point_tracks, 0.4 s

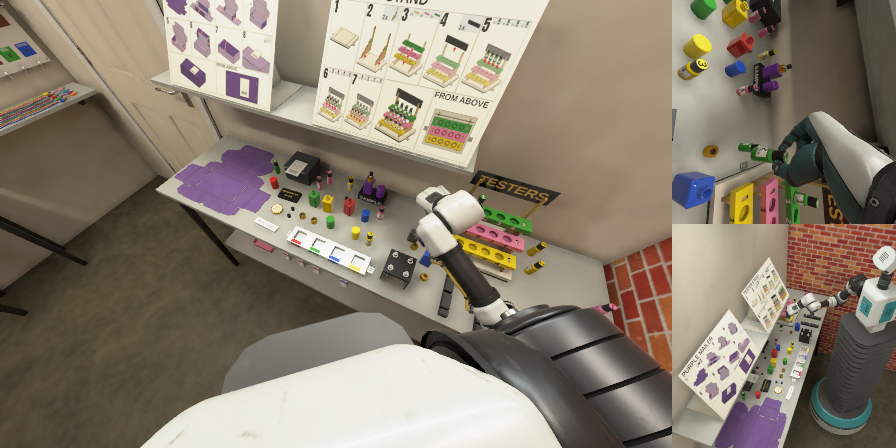R 288 -30 677, 46 33 82, -40 -75 53, 7, tips 15 30 124, 16 60 125, 6 45 62, -10 43 56, -22 42 51. Base. Head -14 55. Camera 711, 0 -57 -82
0: (425.2, 196.1, 0.578)
1: (433.2, 216.4, 0.670)
2: (427.7, 209.9, 0.684)
3: (0.015, 0.030, 0.124)
4: (0.016, 0.060, 0.125)
5: (0.006, 0.045, 0.062)
6: (-0.010, 0.043, 0.056)
7: (-0.022, 0.042, 0.051)
base: (0.000, 0.000, 0.000)
head: (-0.245, 0.961)

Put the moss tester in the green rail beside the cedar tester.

0: (425.2, 196.3, 0.577)
1: (432.6, 215.7, 0.670)
2: (428.5, 210.8, 0.681)
3: (0.016, 0.039, 0.122)
4: (0.017, 0.052, 0.123)
6: (-0.011, 0.042, 0.057)
7: (-0.021, 0.042, 0.051)
base: (-0.030, -0.025, -0.091)
